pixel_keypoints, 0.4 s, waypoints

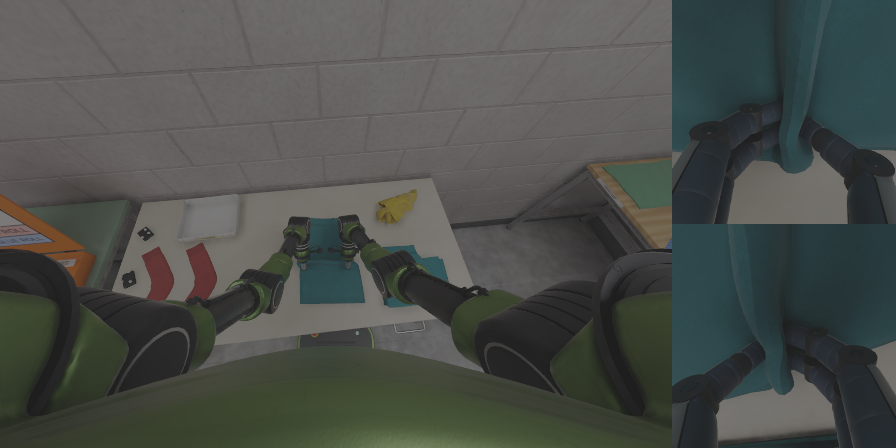R 51 168 1046, 0 47 88, -3 -88 47, 12, tips 0 -22 146, 12 8 148, -12 6 148. L -140 173 1044, 0 46 89, 3 89 -46, 8, tips 0 18 146, 12 -8 147, -12 -7 148. Base. Head 0 62. Camera 1824, 0 -47 -88

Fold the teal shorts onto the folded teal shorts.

R511539502510556505510550498t500534481i500474484m500472484 L466541503469557505469552499t500466480i500527485m500526484 B500500500
